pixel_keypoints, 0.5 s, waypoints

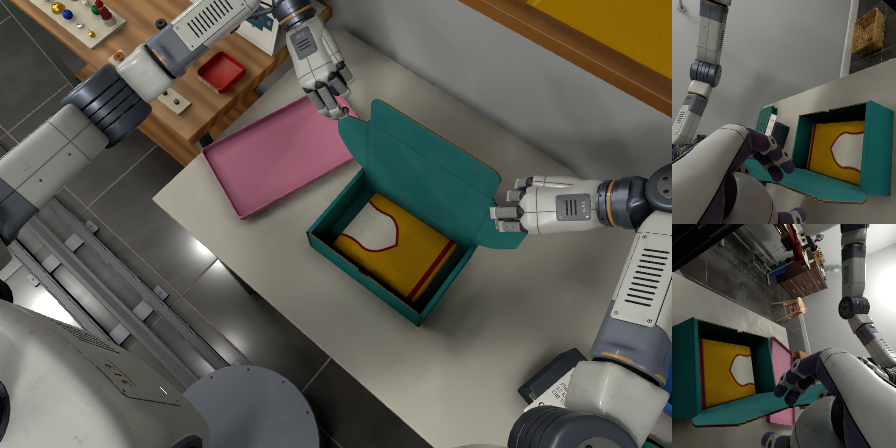R 276 -13 758, -12 -5 99, -99 8 -11, 35, tips 15 21 125, 23 72 125, 6 72 126, -10 40 66, -22 39 60. L 2 -208 847, 50 40 77, -11 -85 51, 35, tips 15 -22 124, 23 -72 126, 6 -71 125, -10 -40 66, -22 -39 59. Base. Camera 1760, -6 -39 -92

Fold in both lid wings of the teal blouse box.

R724491498696484498664487499t500500500i500500500m500500500r500500500l501500500 L472258505508307504513344505t500500499i500500500m500500500r500500500l500500500 B500500500
